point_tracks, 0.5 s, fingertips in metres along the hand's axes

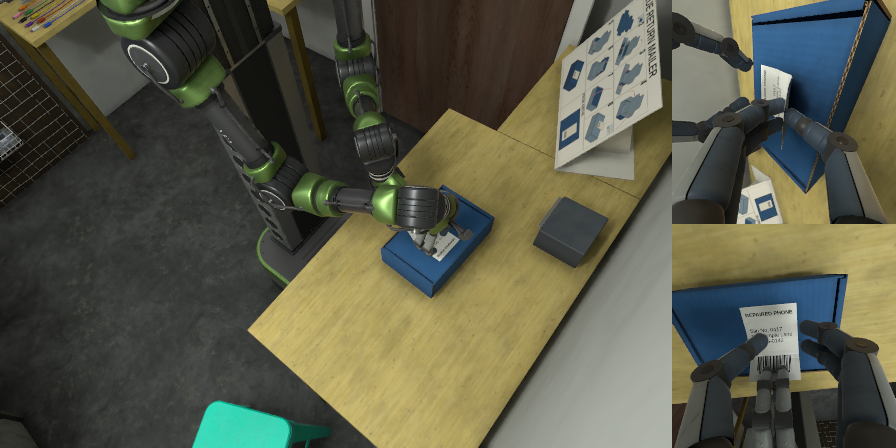R 228 34 1071, 14 50 86, -69 67 -28, 34, tips 0 -26 146, 12 25 147, -12 25 147. L 194 -8 1122, 62 74 25, -37 -1 93, 0, tips 0 8 145, 12 -6 146, -12 -5 146. Base. Camera 1913, -14 -50 -86
0: (438.0, 210.4, 0.968)
1: (442.9, 229.9, 1.078)
2: (428.0, 246.0, 1.063)
3 thumb: (0.000, -0.026, 0.146)
4 index: (0.012, 0.025, 0.147)
5 middle: (-0.012, 0.025, 0.147)
10: (386.6, 181.4, 1.091)
11: (414.4, 219.8, 1.131)
12: (418.9, 219.8, 1.112)
13 thumb: (0.000, 0.008, 0.145)
14 index: (0.012, -0.006, 0.146)
15 middle: (-0.012, -0.005, 0.146)
base: (0.000, 0.000, 0.000)

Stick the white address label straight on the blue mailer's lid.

0: (441.8, 207.2, 0.987)
1: (446.3, 226.7, 1.097)
2: (431.9, 242.4, 1.082)
10: (389.3, 182.0, 1.084)
11: (414.4, 220.4, 1.133)
12: (419.4, 221.0, 1.114)
13 thumb: (0.000, 0.001, 0.142)
14 index: (0.012, 0.002, 0.143)
15 middle: (-0.012, 0.002, 0.142)
